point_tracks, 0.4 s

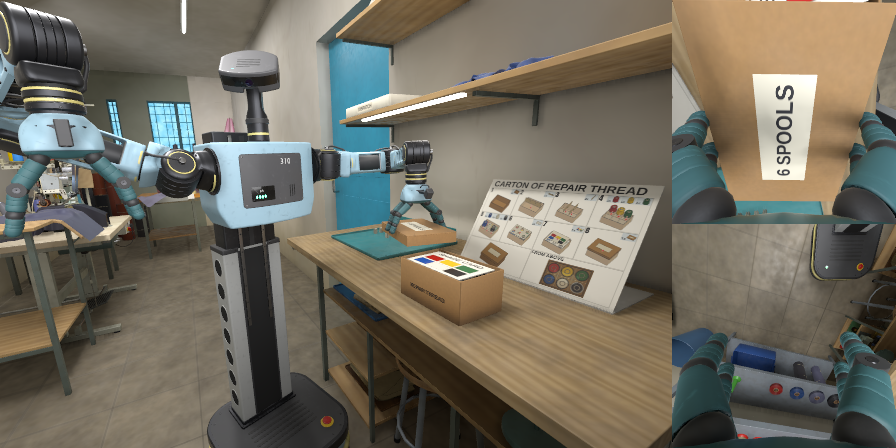R -355 -11 427, 5 98 21, 74 -17 65, 112, tips 19 -66 131, 19 66 131, -19 66 131, -19 -66 131. L 237 14 915, 5 98 21, -98 8 -17, 112, tips 19 79 123, 19 -79 123, -19 -79 123, -19 79 123. Base. Camera 354, -5 -98 -20
0: (59.5, 125.1, 0.402)
1: (12.2, 223.4, 0.385)
2: (134.7, 208.4, 0.470)
3: (0.019, -0.066, 0.131)
4: (0.019, 0.066, 0.131)
5: (-0.019, 0.066, 0.131)
6: (-0.019, -0.066, 0.131)
10: (414.8, 187.2, 0.890)
11: (393.5, 229.5, 0.904)
12: (435.0, 225.7, 0.926)
13: (0.019, 0.079, 0.123)
14: (0.019, -0.079, 0.123)
15: (-0.019, -0.079, 0.123)
16: (-0.019, 0.079, 0.123)
base: (0.000, 0.000, 0.000)

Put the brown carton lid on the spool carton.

0: (60.8, 123.9, 0.406)
1: (13.6, 221.1, 0.388)
2: (135.0, 206.9, 0.474)
10: (413.9, 186.7, 0.894)
11: (392.8, 228.9, 0.907)
12: (434.2, 225.1, 0.929)
13: (0.019, 0.076, 0.125)
14: (0.019, -0.072, 0.126)
15: (-0.019, -0.072, 0.126)
16: (-0.019, 0.073, 0.126)
base: (0.008, -0.004, -0.008)
